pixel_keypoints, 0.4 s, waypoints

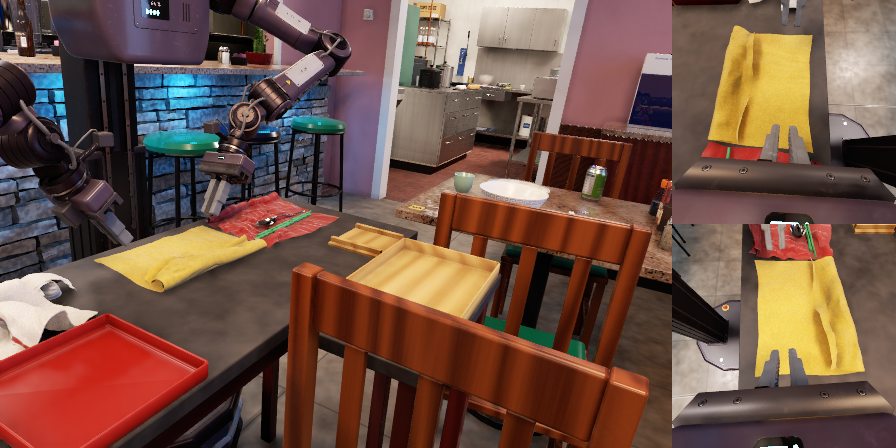R -370 22 835, 30 65 70, 86 14 -49, 13. L -259 -31 1013, -29 93 -23, -86 -14 50, 13. Base. Camera 379, 8 -94 -33

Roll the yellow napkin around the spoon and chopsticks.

R233460520270525524282531525 L389411515361483518372488519 B500500500
